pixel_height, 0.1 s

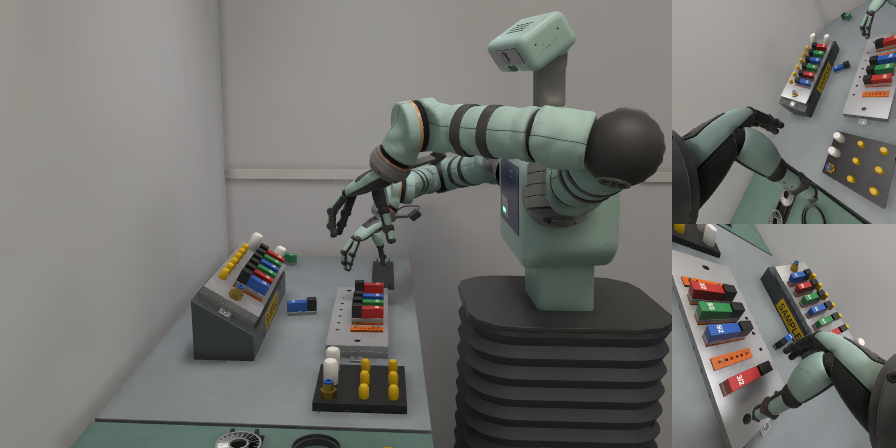R 70 443 1499, 1 100 0, -93 1 -37, 80, tips 12 -7 104, 17 86 105, 3 86 105. L 43 251 1023, 0 100 0, 84 0 -54, 81, tips 13 10 103, 18 -89 104, 3 -90 105. Base. Camera 549, 0 22 97, 100 0 0

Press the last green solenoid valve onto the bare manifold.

R360262105500511501500t500499500i500500500m500500500 L362233298 B500500500
